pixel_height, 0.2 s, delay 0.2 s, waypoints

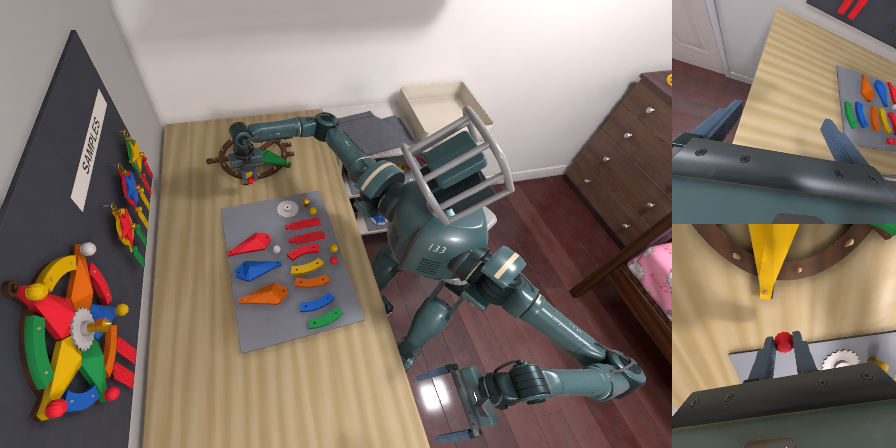R -268 995 928, 2 100 0, 93 -1 36, 25. L 254 864 146, -76 64 -10, -23 -13 96, 110. Base. Camera 1077, 4 81 59, 100 -5 0

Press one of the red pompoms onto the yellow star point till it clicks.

R243171062501508501475 L431406213501500499500 B500500500
